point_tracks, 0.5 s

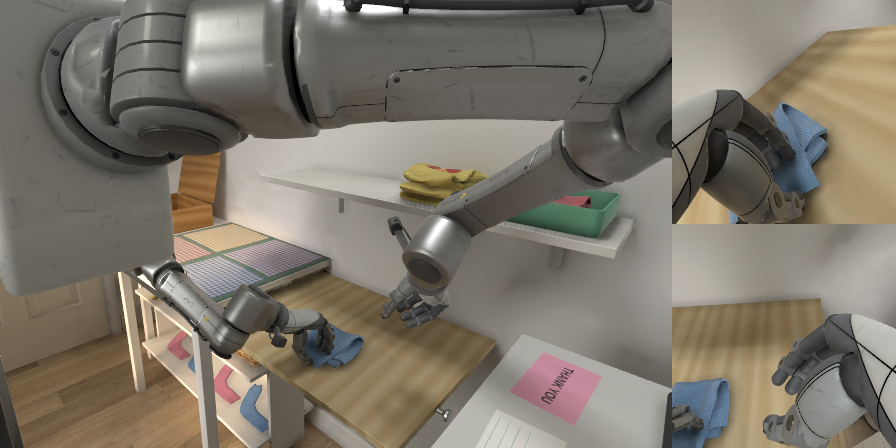R 115 167 736, -52 63 58, 79 10 60, 30, tips 15 28 134, 25 74 135, 6 74 135, -11 74 131. L -44 304 900, 18 88 44, -75 41 -51, 31, tips 15 -28 134, 25 -75 135, 6 -75 135, -11 -74 131. Base. Camera 1299, 2 -96 -29
0: (437.5, 275.8, 0.667)
1: (385.9, 310.9, 0.721)
2: (404.2, 309.9, 0.751)
3: (0.015, 0.028, 0.134)
4: (0.025, 0.074, 0.135)
5: (0.006, 0.074, 0.135)
6: (-0.011, 0.074, 0.131)
10: (305.2, 313.4, 0.848)
11: (307.6, 359.8, 0.887)
12: (324.6, 347.0, 0.913)
13: (0.015, -0.028, 0.134)
14: (0.025, -0.075, 0.135)
15: (0.006, -0.075, 0.135)
16: (-0.011, -0.074, 0.131)
base: (0.000, 0.000, 0.000)

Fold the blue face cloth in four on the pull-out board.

0: (437.8, 275.8, 0.667)
1: (386.3, 310.9, 0.722)
2: (404.4, 309.9, 0.752)
5: (0.006, 0.075, 0.135)
6: (-0.011, 0.075, 0.131)
10: (304.2, 316.7, 0.849)
11: (314.1, 357.3, 0.900)
12: (320.8, 351.9, 0.910)
13: (0.019, -0.066, 0.118)
14: (0.022, -0.050, 0.127)
15: (0.006, -0.060, 0.131)
16: (-0.011, -0.067, 0.131)
